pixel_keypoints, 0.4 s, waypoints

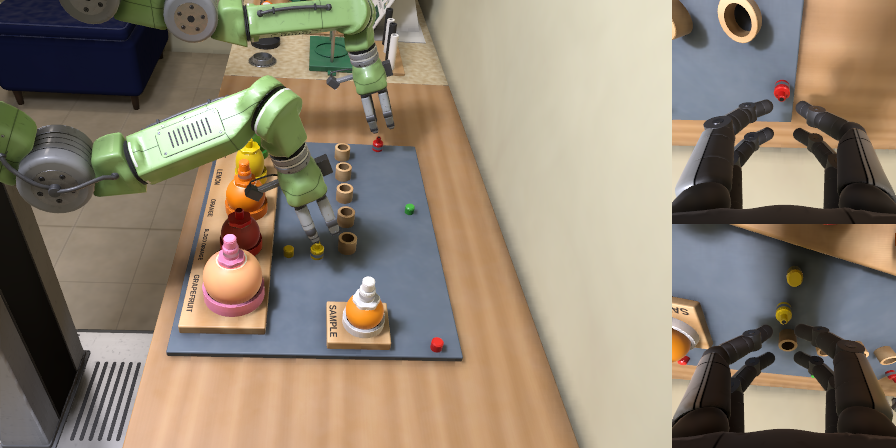R -26 2 1002, 27 66 70, -28 -64 72, 23, tips 19 -20 146, 18 20 146, -18 19 146, -18 -20 146. L 102 -231 1284, 28 72 63, -2 -65 76, 25, tips 18 20 147, 18 -20 147, -18 -20 146, -18 20 146. Base. Camera 1604, 6 -76 -65

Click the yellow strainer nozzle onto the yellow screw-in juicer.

R468450528493534524486507527t500500500i500501500m500500500r500500500 L531274500544336502545354498t500501500i500500500m500500500r500500500 B500500500
